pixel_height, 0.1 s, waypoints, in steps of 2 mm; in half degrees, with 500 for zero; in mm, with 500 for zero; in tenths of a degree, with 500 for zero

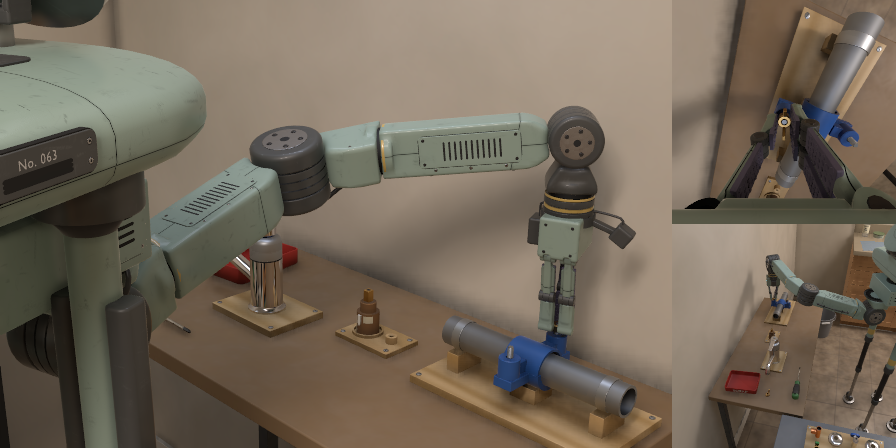R 301 521 1162, 0 100 0, -46 0 -89, 15. Base. Camera 1413, 0 32 95, 100 0 0

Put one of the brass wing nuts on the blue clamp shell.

R558315445500523500492 B501499500
